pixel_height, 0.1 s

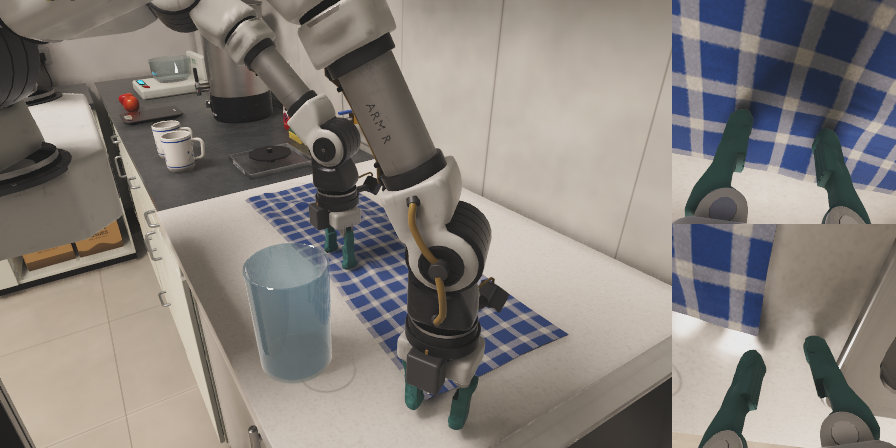R 87 401 349, 0 100 1, 83 1 -56, 32. L -12 414 683, 0 100 0, 48 0 -88, 48. Camera 430, -2 47 88, 100 5 0

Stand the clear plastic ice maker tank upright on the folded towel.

R425367079500500500504 L338252014500500500499
